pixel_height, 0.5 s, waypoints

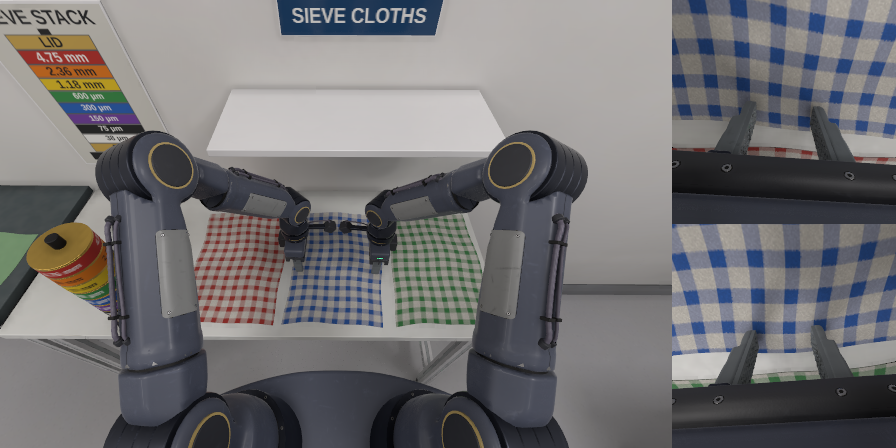R 109 728 434, 0 100 0, 4 0 100, 50. L -100 729 442, 0 100 0, -4 0 -100, 52. Base. Head 0 52. Camera 748, 0 79 61, 100 0 0

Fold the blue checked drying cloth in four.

R374262010500500500500 L300259010500500500497 B500500500
